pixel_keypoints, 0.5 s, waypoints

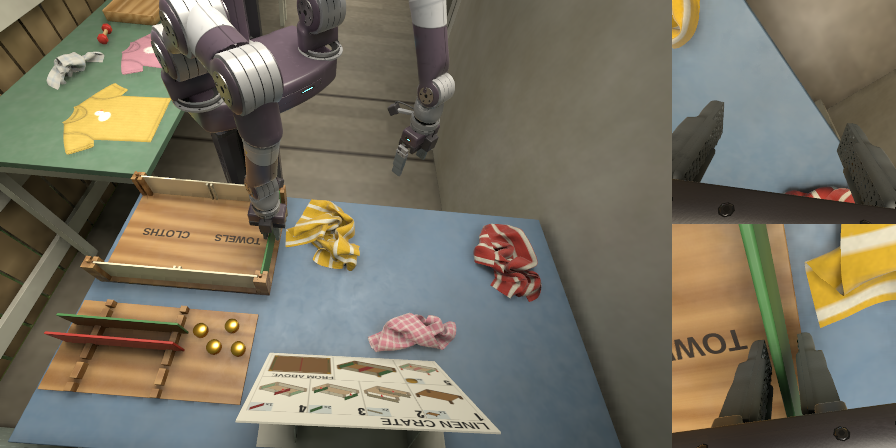R -187 29 907, -7 55 83, 100 9 2, 24. L 209 -176 881, -6 55 83, 75 -52 40, 94. Base. Camera 1644, 6 -55 -83

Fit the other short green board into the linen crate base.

R429467468426504472442506472 L584355500 B500500500
